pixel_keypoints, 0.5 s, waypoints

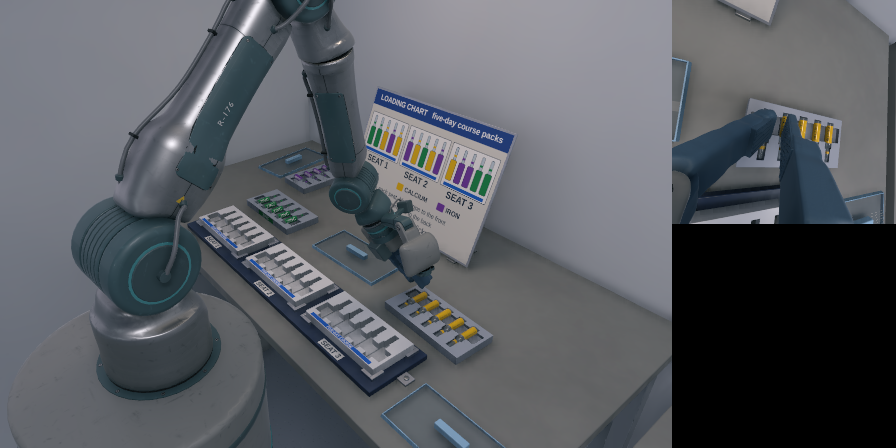R 170 108 1071, 56 70 44, 48 17 -86, 11. Base. Camera 718, -1 -86 -52

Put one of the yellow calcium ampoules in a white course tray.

R556522501582576507593581508 B500500500
